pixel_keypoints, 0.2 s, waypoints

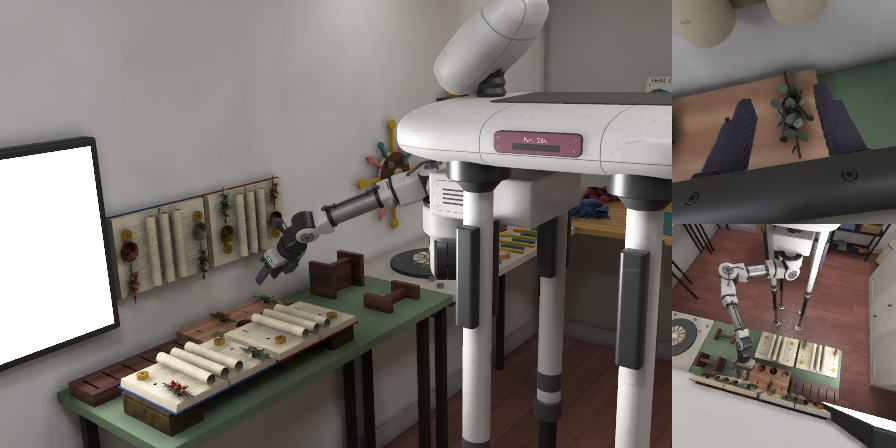R -188 144 1948, -49 61 62, 65 -22 73, 47. Base. Camera 723, -5 -97 -25

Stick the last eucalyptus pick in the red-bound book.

R452549503423592503441582502 B499500500
